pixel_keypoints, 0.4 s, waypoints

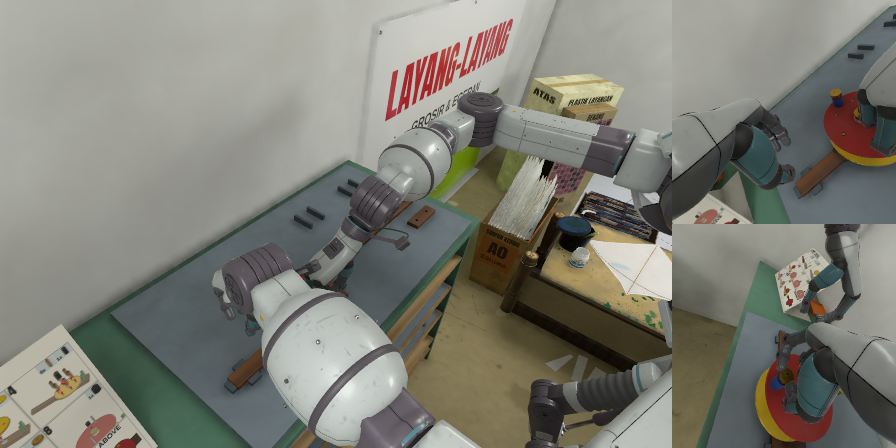R -20 172 943, -7 78 63, -84 29 -45, 0, tips 12 42 133, 38 71 134, 9 55 88. L -181 184 831, -6 78 62, 64 50 -58, 34, tips 21 -31 153, 34 -85 154, 9 -86 154. Base. Camera 1677, 7 -78 -63

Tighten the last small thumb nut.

R493556500t511502498i492498498m500500500 L402574500413651502401628498t500500500m500500500 B500500500
